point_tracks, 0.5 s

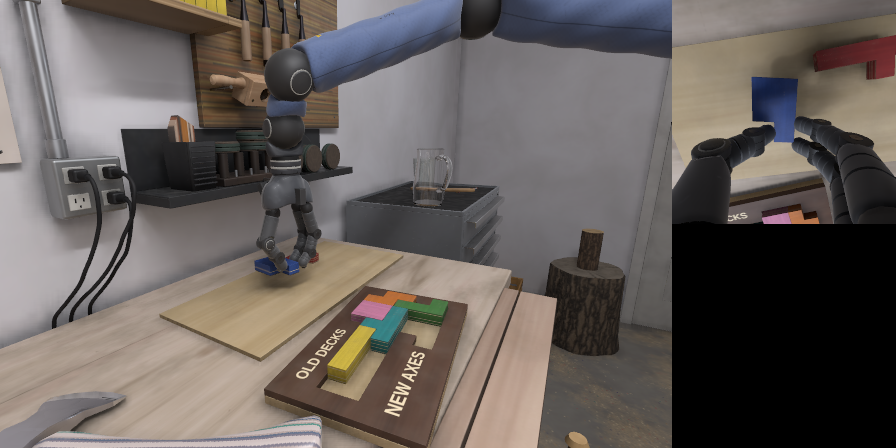R -96 73 756, 1 97 25, 70 -19 69, 22, tips 0 -22 176, 15 22 178, -15 22 178. Camera 329, -2 -97 -24
0: (286.5, 201.4, 0.725)
1: (281.2, 260.5, 0.741)
2: (296.9, 255.4, 0.770)
3: (0.000, -0.022, 0.176)
4: (0.015, 0.022, 0.178)
5: (-0.015, 0.022, 0.178)

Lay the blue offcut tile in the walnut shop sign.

0: (331.5, 208.1, 0.632)
1: (326.0, 273.2, 0.659)
2: (339.9, 271.4, 0.666)
3: (0.000, -0.009, 0.171)
4: (0.015, 0.010, 0.174)
5: (-0.015, 0.011, 0.174)
